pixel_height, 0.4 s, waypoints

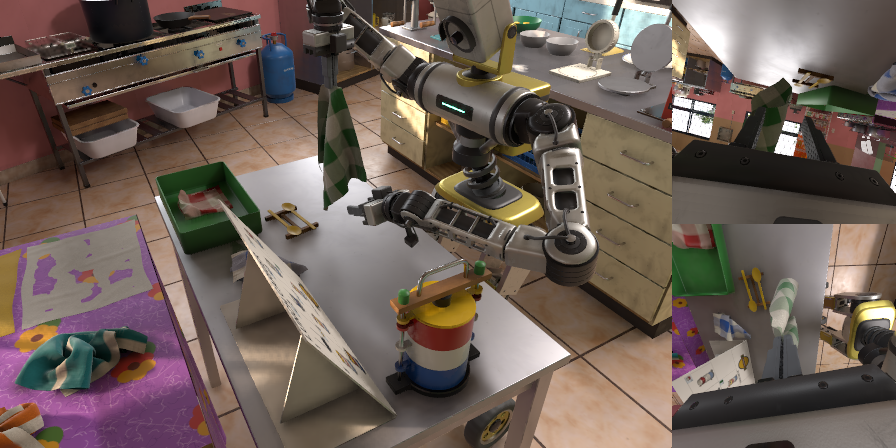R -26 375 1159, 0 100 0, 78 0 62, 2. L 40 625 1009, -52 41 75, -82 0 -57, 51. Base. Camera 757, -2 56 83, 100 4 0

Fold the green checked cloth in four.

R330081382500500500498 L365198141501502500497
